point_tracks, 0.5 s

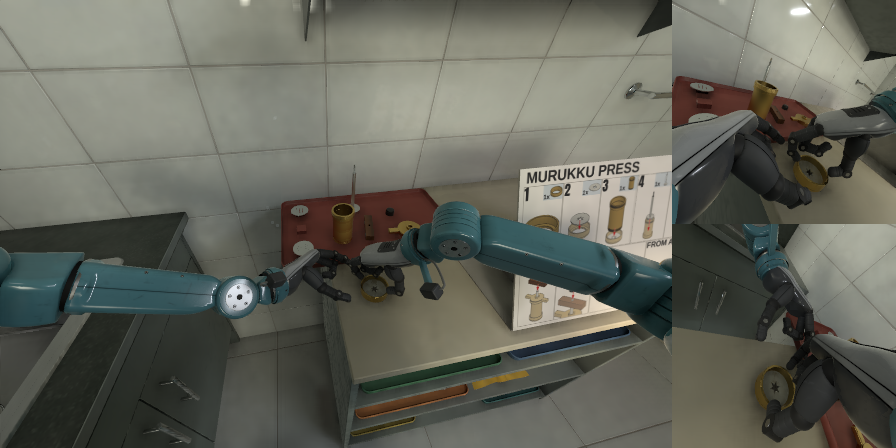R 83 132 523, 0 77 64, -85 -34 41, 34, tips 15 13 110, 15 81 112, 6 44 73. L 21 114 513, 90 37 21, -9 65 -76, 50, tips 15 -2 125, 15 -91 125, 6 -44 74. Base. Head -10 40. Camera 456, 0 -77 -64
0: (380.0, 244.8, 0.445)
1: (385.1, 289.9, 0.511)
2: (362.3, 278.7, 0.534)
3: (0.015, 0.013, 0.110)
4: (0.015, 0.081, 0.112)
5: (0.006, 0.044, 0.073)
10: (291.8, 257.7, 0.488)
11: (344.1, 291.3, 0.486)
12: (346.0, 264.1, 0.540)
13: (0.015, -0.002, 0.125)
14: (0.015, -0.091, 0.125)
15: (0.006, -0.044, 0.074)
base: (0.000, 0.000, 0.000)
head: (-0.175, 0.699)

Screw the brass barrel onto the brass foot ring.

0: (378.0, 210.5, 0.416)
1: (381.2, 256.2, 0.498)
2: (356.6, 246.4, 0.513)
3: (0.015, 0.012, 0.110)
4: (0.015, 0.081, 0.111)
5: (0.006, 0.044, 0.074)
10: (291.8, 257.6, 0.487)
11: (344.1, 291.3, 0.486)
12: (346.0, 264.1, 0.540)
